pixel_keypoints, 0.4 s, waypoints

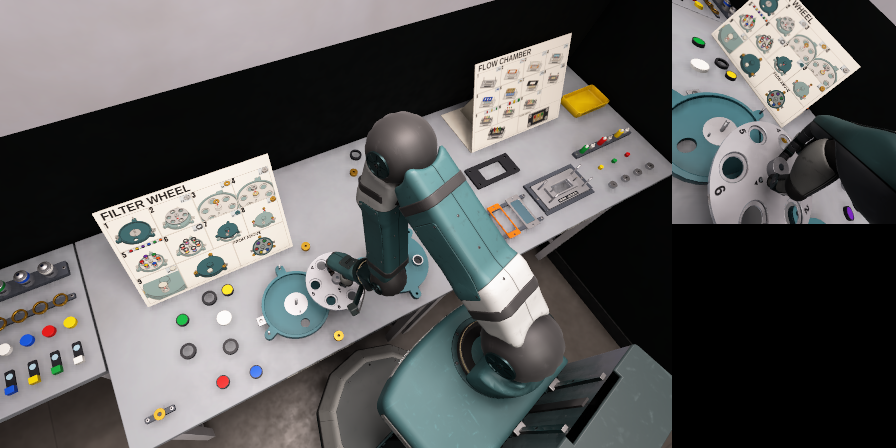R 4 141 1053, -8 47 88, -68 -68 30, 10, tips 15 31 124, 15 66 125, 7 45 63. Base. Camera 1943, 9 -47 -88

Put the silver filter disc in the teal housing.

R459580488462608492456601487t502520493i503480493m500500500 B500500500
